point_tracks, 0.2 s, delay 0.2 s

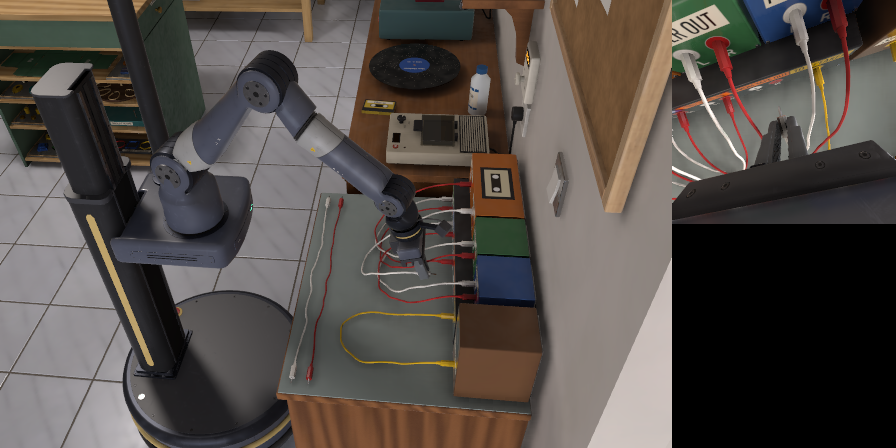R 196 104 1427, 34 72 60, -14 67 -73, 12. Base. Camera 1154, -5 -73 -68
0: (407.7, 231.3, 1.354)
1: (422.8, 264.4, 1.438)
2: (422.2, 274.7, 1.415)
base: (0.000, 0.000, 0.000)

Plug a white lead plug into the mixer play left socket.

0: (420.8, 239.7, 1.413)
1: (434.7, 272.7, 1.493)
2: (434.5, 279.1, 1.478)
